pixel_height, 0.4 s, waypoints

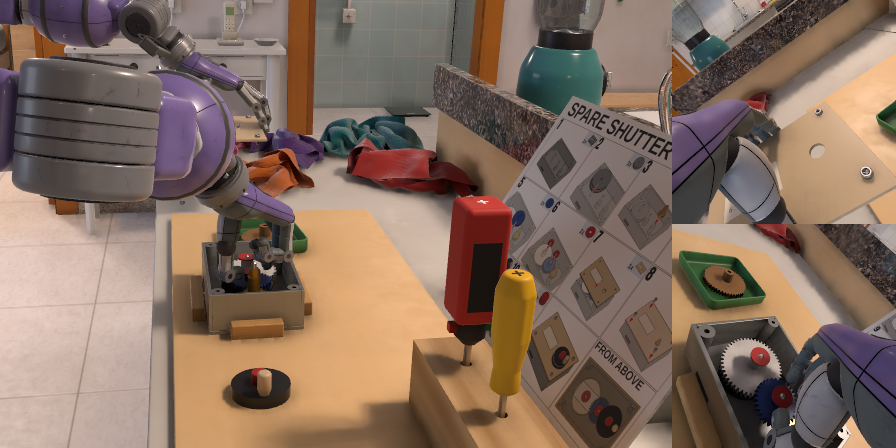R -87 395 913, 0 100 0, 69 0 72, 18, tips 17 24 106, 17 70 108, 6 44 73, -10 40 65. L -173 313 1327, 12 99 -2, -98 11 -19, 96, tips 15 16 120, 21 -112 120, 5 -112 121, -12 -111 119. Base. Camera 445, 1 33 94, 100 -3 0

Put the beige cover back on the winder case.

R253266064500501500501t500500500i500500500m500500500r500500500 L225131132t498491502i500511503m500502500r500506502 B500500500
